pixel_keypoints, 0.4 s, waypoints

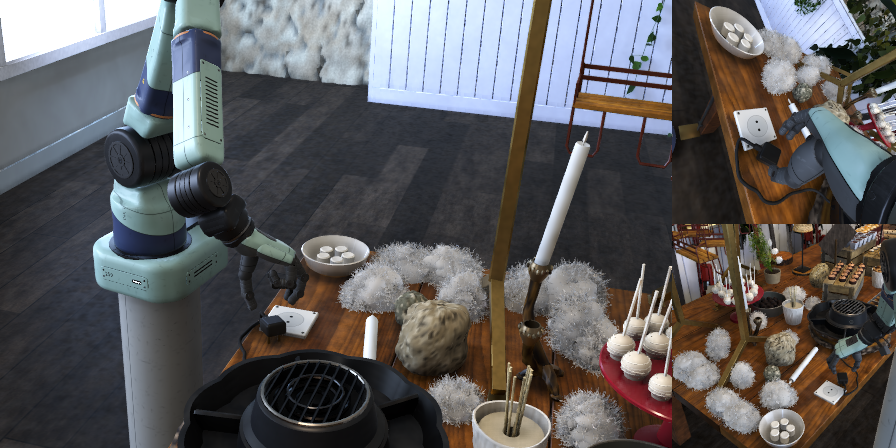R -108 125 1353, 1 95 30, 90 -14 41, 51, tips 15 14 124, 24 80 125, 6 81 125, -10 40 66, -21 39 60. Camera 747, 4 -91 -41

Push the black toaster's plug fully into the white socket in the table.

R434532508419638508453628506t499501500i500497500m500497501r500500499l500500499
